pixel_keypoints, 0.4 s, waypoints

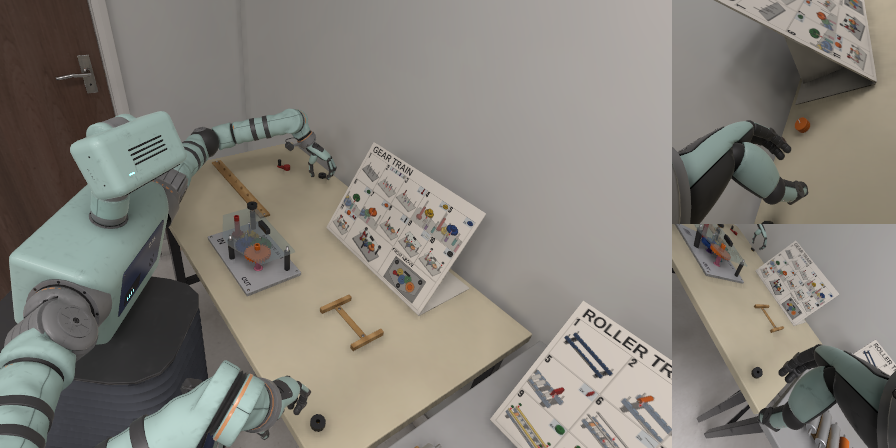R -87 300 664, -8 81 59, 64 -41 65, 47, tips 13 10 104, 17 69 106, 4 69 105. L -52 -166 1460, -7 81 58, -99 -12 5, 40, tips 13 -13 104, 20 -65 105, 5 -66 105. Base. Camera 807, 7 -81 -59

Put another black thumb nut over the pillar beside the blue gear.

R444718500426814498459764502t500500500i500500500m500500500 L488365572476412561495409577t500500500i500500500m500500500 B500500500
